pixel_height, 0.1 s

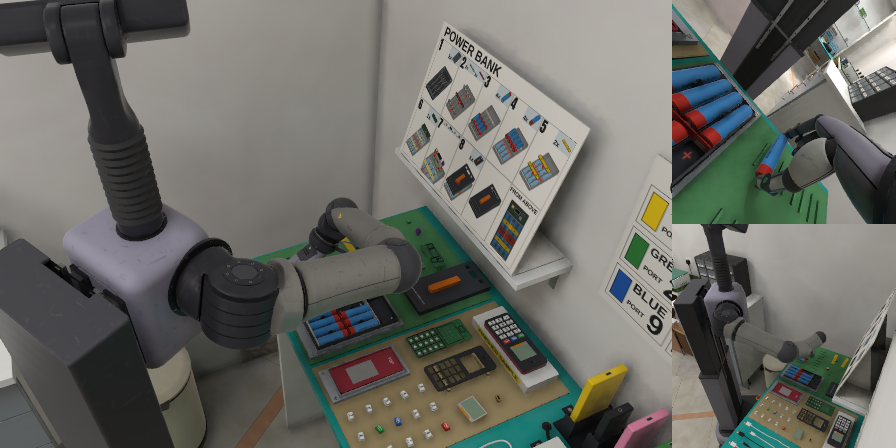R -71 1016 904, 0 100 1, -91 0 -42, 40, tips 13 5 105, 13 78 107, 5 37 58, -8 34 52. Base. Camera 1052, 0 67 74, 100 0 0

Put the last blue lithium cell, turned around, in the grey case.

R316287054500466500485t501514500i501488501m500500498r500500499 B500500500
